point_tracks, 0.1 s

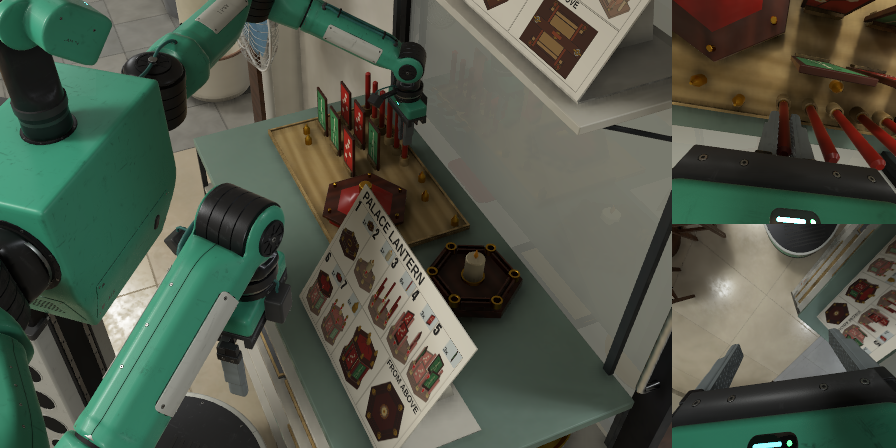R -96 149 931, 2 72 70, 31 -67 68, 110. L 166 -209 1832, 2 71 70, -38 -65 66, 14. Base. Camera 2064, -2 -72 -70
0: (247.3, 280.1, 0.847)
1: (235.8, 388.5, 0.887)
2: (276.0, 305.7, 0.975)
10: (406.5, 94.7, 1.747)
11: (401.1, 132.2, 1.843)
12: (407.2, 140.2, 1.820)
base: (0.000, 0.000, 0.000)

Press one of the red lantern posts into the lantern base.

0: (247.2, 280.1, 0.847)
1: (235.9, 388.5, 0.887)
2: (276.0, 305.6, 0.975)
10: (406.4, 94.8, 1.747)
11: (402.2, 133.8, 1.838)
12: (405.9, 138.6, 1.825)
